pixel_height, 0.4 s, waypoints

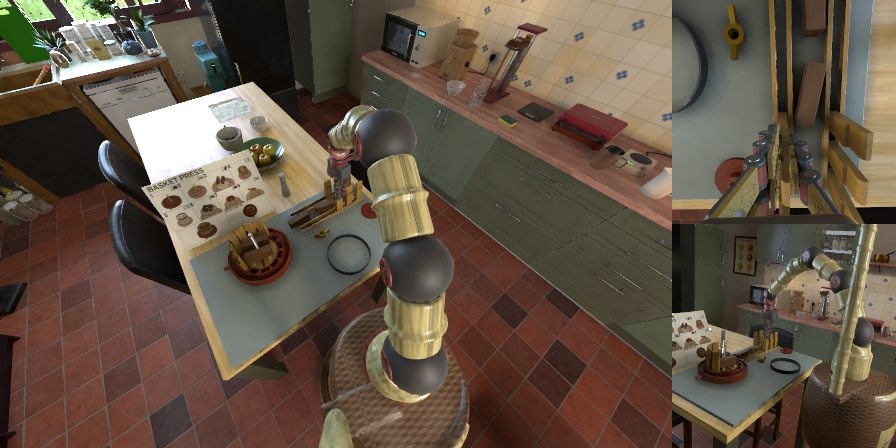R 14 776 695, 0 100 -1, -60 1 80, 9. Base. Camera 911, 0 83 56, 100 0 0

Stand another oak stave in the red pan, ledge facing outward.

R332191171501507500491 B500500500
